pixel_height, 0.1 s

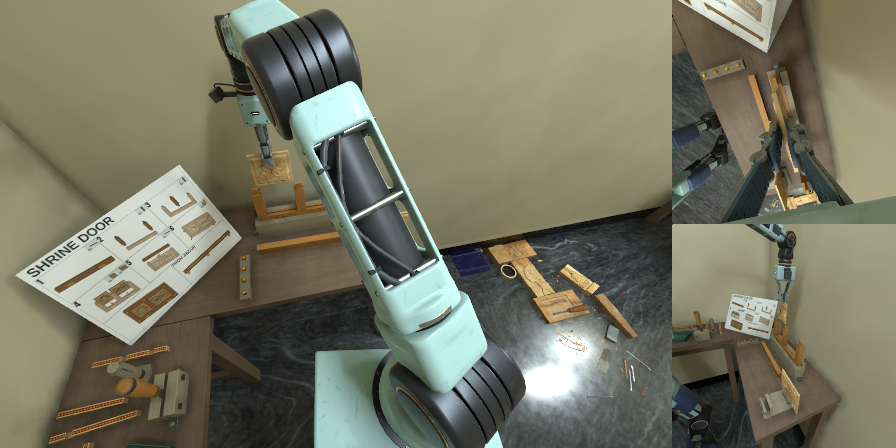R -181 473 580, 0 100 0, -20 0 98, 10. Base. Camera 793, 0 80 60, 100 0 0

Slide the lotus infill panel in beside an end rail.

R268157319500499497491 B500500500
